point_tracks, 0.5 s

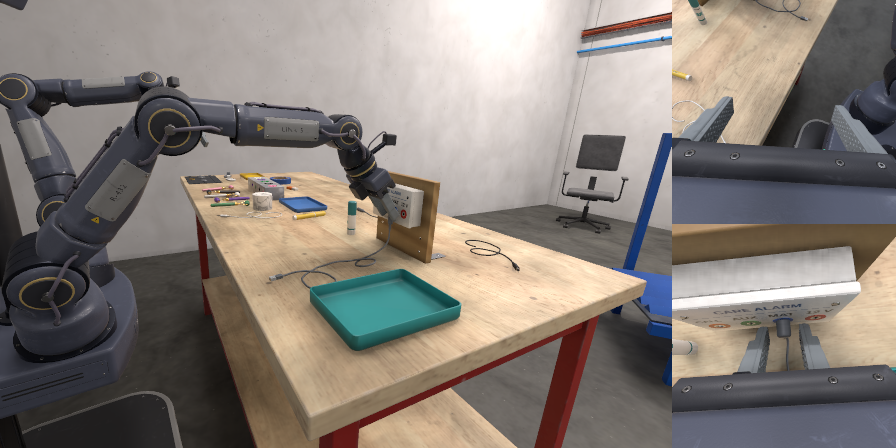R 123 -29 791, 50 71 50, 46 27 -84, 32. L -420 -227 931, 55 79 -28, -64 18 -75, 110. Base. Camera 301, 3 -96 -28
0: (363.6, 171.0, 0.731)
1: (380.5, 208.3, 0.813)
2: (393.8, 213.6, 0.768)
10: (165.8, 111.1, 0.964)
11: (159.6, 141.1, 0.882)
12: (205.3, 141.0, 0.980)
base: (0.000, 0.000, 0.000)

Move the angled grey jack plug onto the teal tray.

0: (363.6, 171.0, 0.731)
1: (384.4, 209.9, 0.799)
2: (389.4, 211.9, 0.783)
10: (165.7, 111.1, 0.964)
11: (159.6, 141.1, 0.882)
12: (205.3, 141.0, 0.980)
base: (0.000, 0.000, 0.001)
